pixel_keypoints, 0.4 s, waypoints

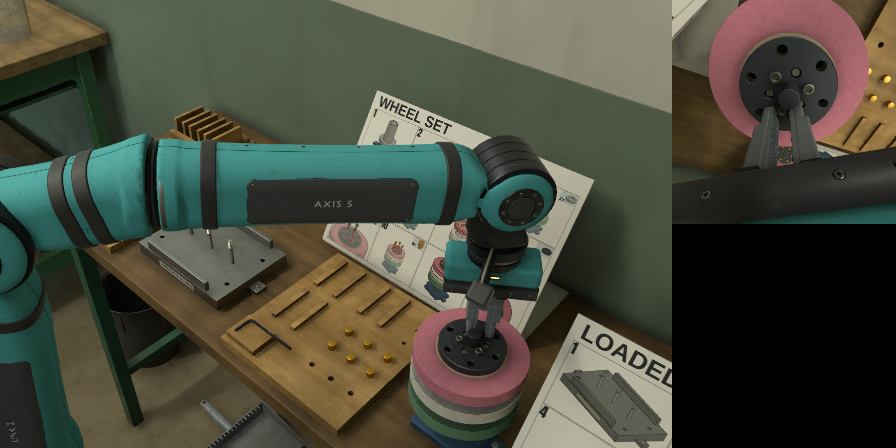R 188 131 856, 1 78 62, -99 -9 13, 13. Base. Camera 1644, 0 -78 -62

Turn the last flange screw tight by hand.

R659546497655657492636643504 B500500500
